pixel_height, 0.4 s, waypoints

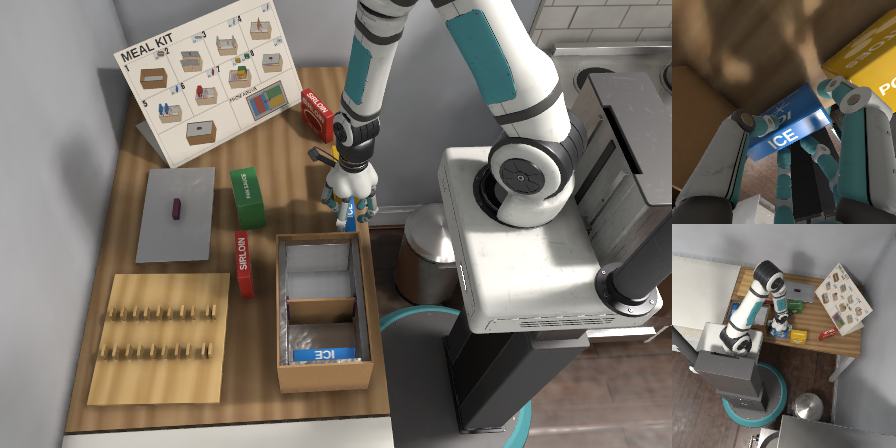R 63 1014 719, 0 100 -7, 100 0 3, 38, tips 0 -23 147, 68 -22 147, 17 24 149, -17 23 148, -69 -22 147. Base. Camera 1112, 3 83 56, 100 -3 0

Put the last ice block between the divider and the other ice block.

R349209098500500500489t500503499i500500500m495493499r504494500l500500500 B500500500
